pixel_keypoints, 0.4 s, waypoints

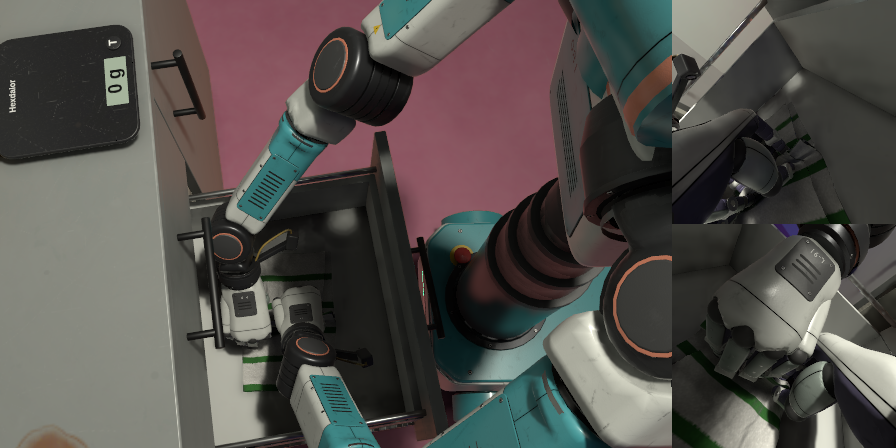R -126 172 1141, -1 33 94, 13 94 -33, 0, tips 16 40 120, 21 55 121, 3 51 123, -13 54 120, -30 56 107. L -45 159 1145, -2 32 95, 14 94 -31, 0, tips 14 -41 120, 22 -55 121, 3 -55 123, -13 -55 120, -29 -56 107. Camera 1497, 0 -32 -95

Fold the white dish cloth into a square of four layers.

R418629500423619508428683493t499475502i500525502m503535499r500526499l501525500 L472617500476670493470607507t502526501i499475502m502472499r500476499l501477500
